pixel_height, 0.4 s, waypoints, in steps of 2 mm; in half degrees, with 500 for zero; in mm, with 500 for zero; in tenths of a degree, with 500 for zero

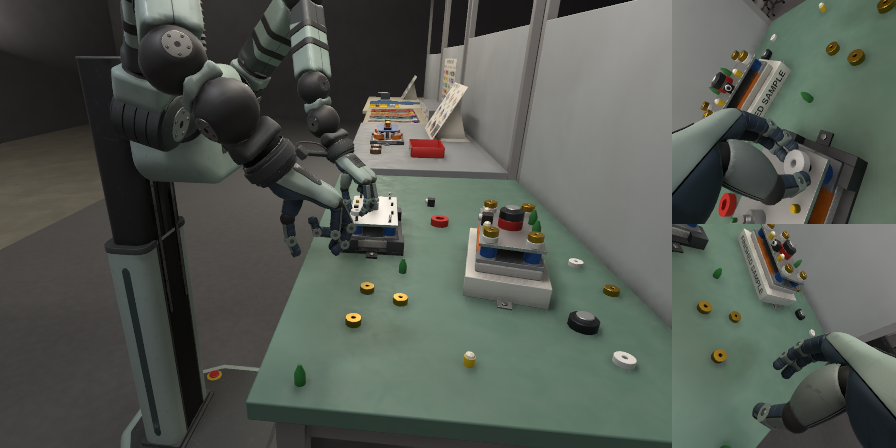R -26 231 502, 0 100 0, 97 0 23, 38, tips 12 14 104, 20 64 105, 5 65 105, -8 34 55. L 48 304 855, 0 100 -1, -84 1 54, 20, tips 12 -22 104, 20 -55 105, 5 -54 105, -8 -36 47. Base. Camera 1248, 0 37 93, 100 -1 0

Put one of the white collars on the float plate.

R315245508501499500500t500500500i500500500m500500500r500500500 L356210470500500501486t501489497i499506498m500505498r500500500 B500500500
